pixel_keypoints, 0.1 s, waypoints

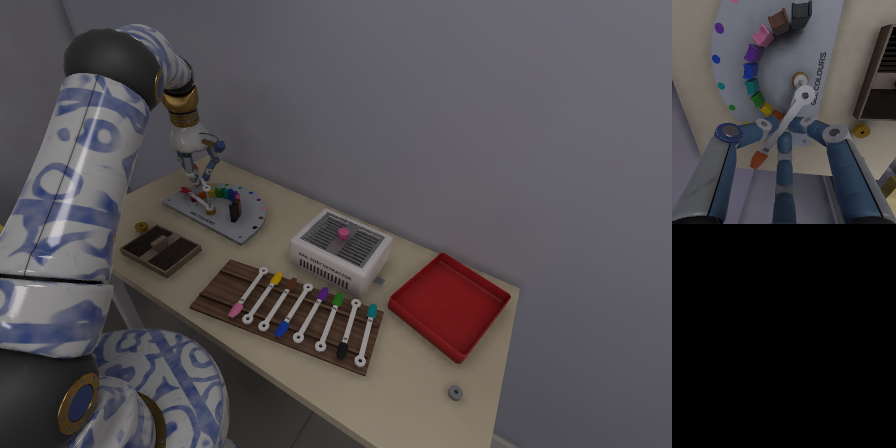R -347 -118 846, -7 74 67, -83 32 -45, 11, tips 0 -15 146, 11 8 146, -10 7 147. Base. Camera 1323, 9 -77 -64

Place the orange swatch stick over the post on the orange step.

R354371509368434505360436511t500503498i499498499m502498499 B500500500
